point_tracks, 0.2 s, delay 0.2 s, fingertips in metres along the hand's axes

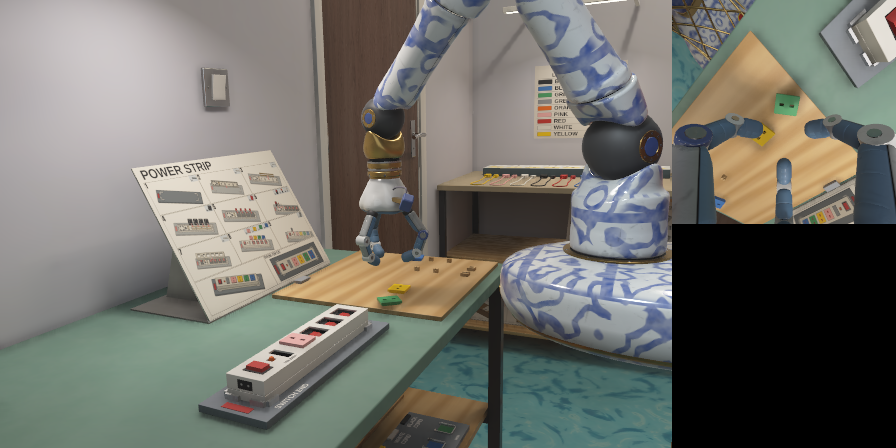R 91 65 1062, 4 98 18, -98 0 21, 50, tips 0 -33 135, 28 16 135, -29 17 134. Base. Camera 348, -4 -98 -19
0: (384.2, 192.6, 1.040)
1: (405.7, 259.3, 1.054)
2: (366.6, 259.0, 1.069)
3 thumb: (0.000, -0.033, 0.135)
4 index: (0.028, 0.016, 0.135)
5 middle: (-0.029, 0.017, 0.134)
base: (0.000, 0.000, 0.000)

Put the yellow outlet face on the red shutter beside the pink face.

0: (396.5, 206.8, 1.093)
1: (416.3, 271.1, 1.101)
2: (380.5, 268.5, 1.130)
4 index: (0.029, 0.017, 0.135)
5 middle: (-0.029, 0.017, 0.135)
